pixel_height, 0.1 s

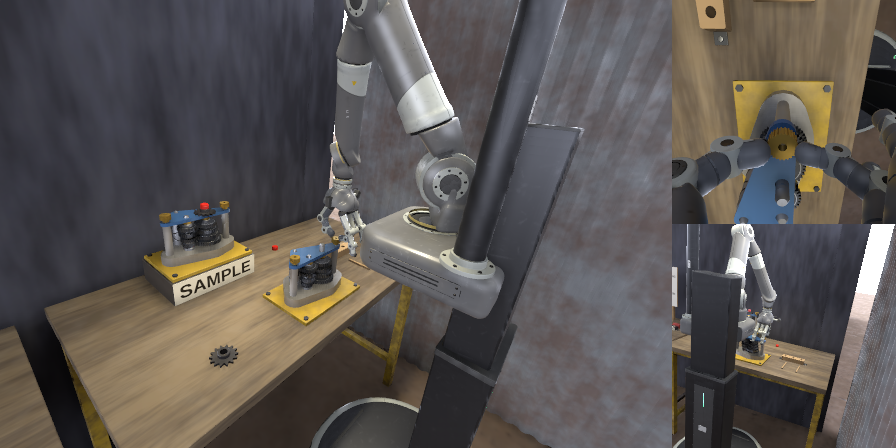R 41 417 914, 0 100 0, 75 0 -66, 21, tips 0 -25 158, 30 94 176, 0 20 161, -30 95 176. Base. Camera 589, 3 37 93, 100 -9 0

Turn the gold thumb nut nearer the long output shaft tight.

R336237172500499500499t500499500i500500500r500500500 B500500500
